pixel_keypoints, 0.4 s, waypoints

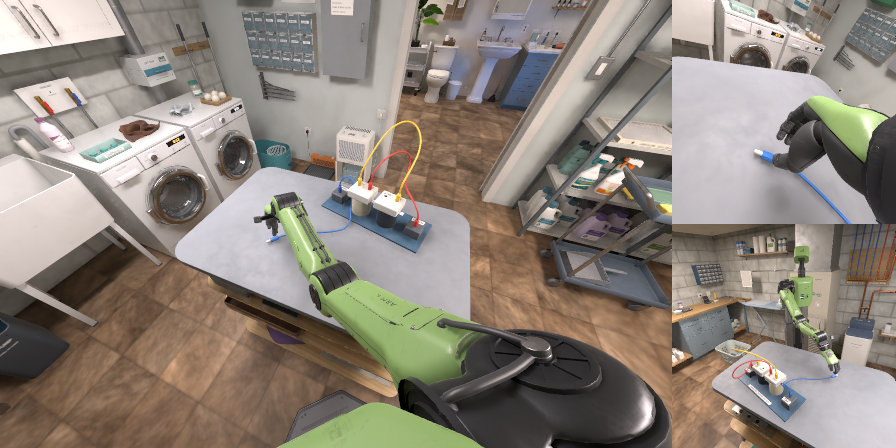R -230 18 818, -17 71 69, -44 -68 59, 23, tips 15 28 124, 24 66 125, 6 66 125, -10 40 66. Base. Head -21 47. Camera 678, 0 -68 -73

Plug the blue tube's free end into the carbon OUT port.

R438483546441525538437510545t500500500i500501500m500500500r501500500 B500500500
